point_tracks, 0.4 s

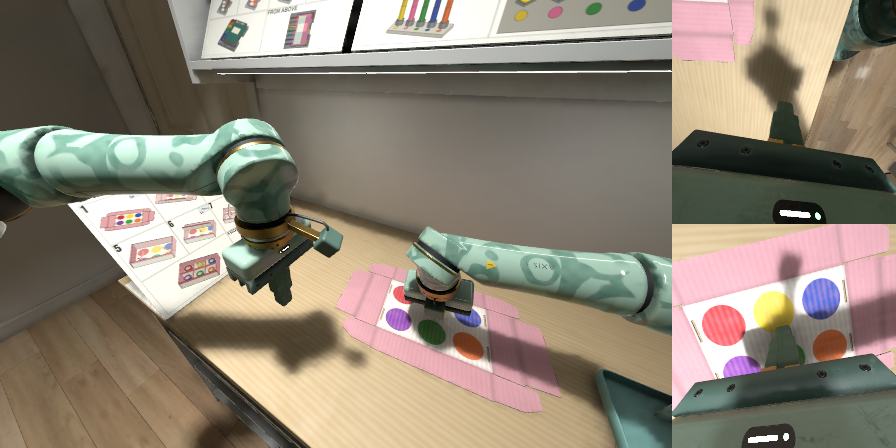R 215 189 478, 29 68 67, 87 10 -48, 0. L -83 112 353, 1 83 56, -58 46 -67, 0. Base. Camera 1238, 0 -83 -55
0: (436.4, 283.8, 0.397)
1: (430.5, 310.3, 0.483)
2: (440.7, 313.0, 0.473)
10: (268.6, 233.2, 0.286)
11: (277.3, 298.7, 0.346)
12: (286.7, 290.2, 0.360)
base: (0.000, 0.000, 0.000)

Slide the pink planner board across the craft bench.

0: (417.1, 295.5, 0.379)
1: (414.5, 321.2, 0.464)
2: (425.0, 324.2, 0.454)
10: (268.5, 233.1, 0.286)
11: (277.2, 298.6, 0.347)
12: (286.7, 290.0, 0.360)
